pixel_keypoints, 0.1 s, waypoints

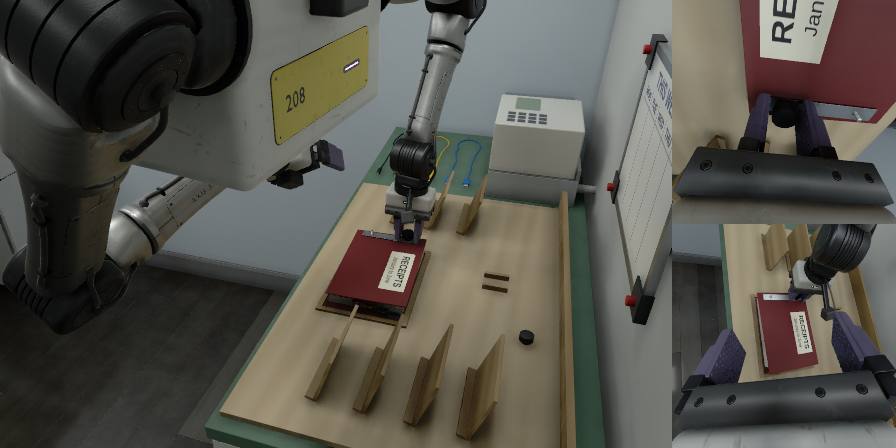R -40 -99 999, 56 13 82, 82 -25 -52, 94. L 156 17 1200, 2 86 52, -93 -17 32, 30. Base. Camera 721, -2 -85 -52

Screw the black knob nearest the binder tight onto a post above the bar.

R434391500452430500503400500 L574435500559508498584512501 B500500500
